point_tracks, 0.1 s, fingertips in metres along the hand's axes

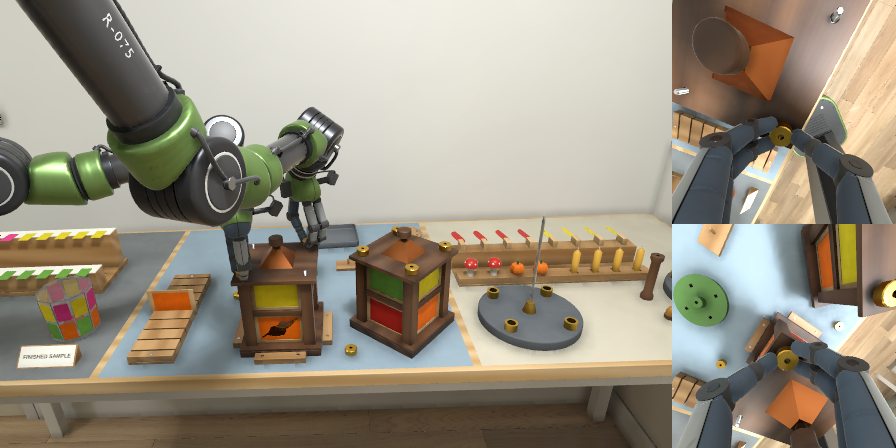R -59 30 976, 8 93 37, 62 24 -75, 13, tips 0 -14 143, 12 16 146, -12 16 145. L -173 85 868, 2 88 48, 29 46 -84, 13, tips 0 15 143, 12 -15 145, -12 -16 145. Base. Camera 624, -4 -91 -42
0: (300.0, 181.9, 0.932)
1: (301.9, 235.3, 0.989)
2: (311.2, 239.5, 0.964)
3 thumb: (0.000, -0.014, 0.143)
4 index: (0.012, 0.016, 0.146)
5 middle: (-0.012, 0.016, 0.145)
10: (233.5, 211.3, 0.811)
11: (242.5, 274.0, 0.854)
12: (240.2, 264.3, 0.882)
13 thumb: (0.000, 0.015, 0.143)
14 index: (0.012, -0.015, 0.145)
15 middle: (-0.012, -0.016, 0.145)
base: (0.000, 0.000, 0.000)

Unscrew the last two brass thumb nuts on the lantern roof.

0: (298.6, 182.5, 0.929)
1: (301.6, 236.9, 0.980)
2: (310.5, 237.7, 0.972)
3 thumb: (0.000, 0.016, 0.125)
4 index: (0.012, -0.009, 0.133)
5 middle: (-0.012, -0.010, 0.133)
10: (236.4, 210.2, 0.813)
11: (245.5, 270.9, 0.862)
12: (238.5, 267.0, 0.874)
13 thumb: (0.000, -0.014, 0.126)
14 index: (0.012, 0.010, 0.133)
15 middle: (-0.012, 0.010, 0.133)
